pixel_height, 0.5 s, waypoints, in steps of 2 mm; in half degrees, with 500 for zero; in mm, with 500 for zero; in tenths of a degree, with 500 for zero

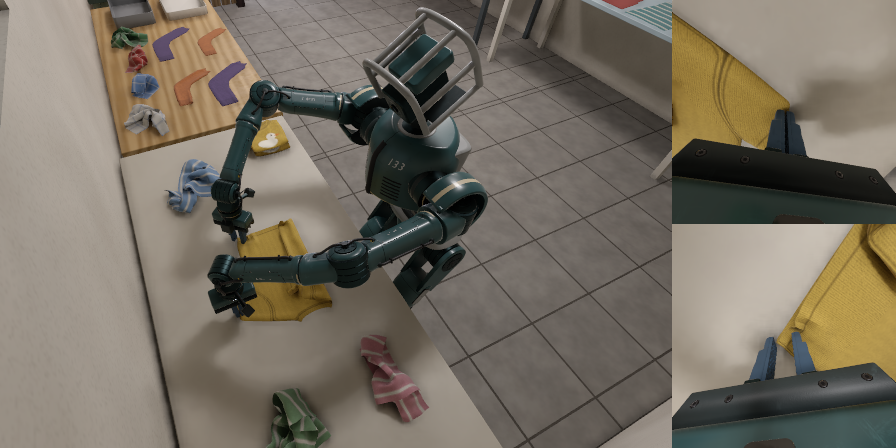R -295 1005 774, 1 100 -1, 94 -1 -33, 23. L -254 1004 519, 0 100 1, -90 0 -44, 2. Base. Camera 1879, 1 77 64, 100 -1 0

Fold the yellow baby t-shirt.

R239238436500500500485 L239311435500500499501 B500500500
